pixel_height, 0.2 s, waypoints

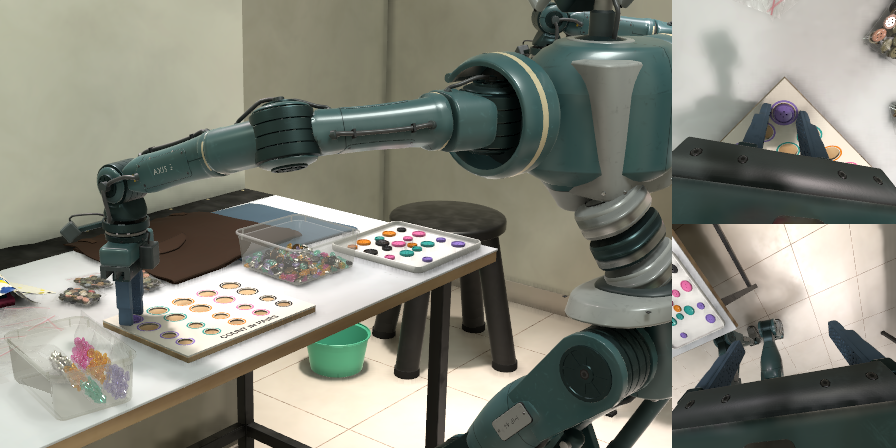R 420 381 1998, 0 100 0, 78 0 62, 110. L -311 577 1448, 0 100 1, 16 -1 99, 35. Base. Camera 602, 0 29 96, 100 -1 0

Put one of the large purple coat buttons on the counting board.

R541122221 L136298045500502500500 B500500500
